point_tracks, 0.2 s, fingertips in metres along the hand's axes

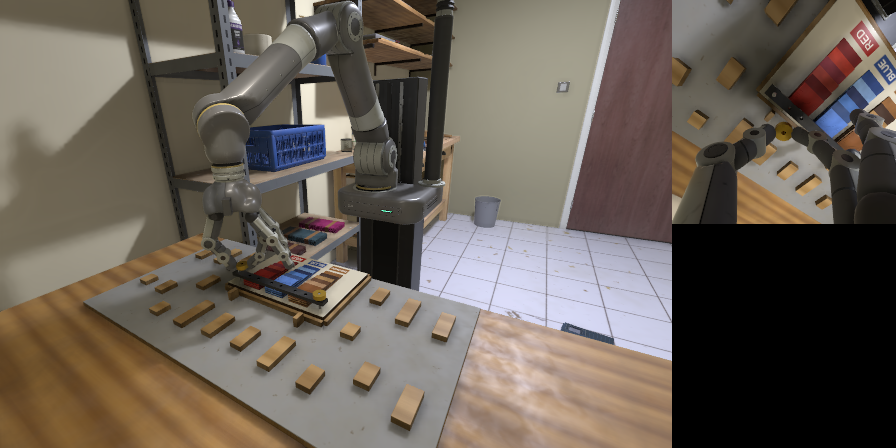R -203 76 684, 3 94 35, 99 -8 12, 20, tips 0 -23 176, 30 95 176, 0 20 177, -30 101 174. Base. Camera 408, -3 -94 -35
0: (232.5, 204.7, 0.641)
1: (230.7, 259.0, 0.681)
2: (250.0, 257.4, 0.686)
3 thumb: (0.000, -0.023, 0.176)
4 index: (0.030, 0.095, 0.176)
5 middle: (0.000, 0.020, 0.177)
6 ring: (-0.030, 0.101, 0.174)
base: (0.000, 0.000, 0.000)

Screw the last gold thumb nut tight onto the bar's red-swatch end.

0: (230.0, 204.0, 0.663)
1: (231.7, 257.0, 0.700)
2: (243.7, 254.8, 0.709)
3 thumb: (0.000, -0.015, 0.173)
5 middle: (0.000, 0.010, 0.174)
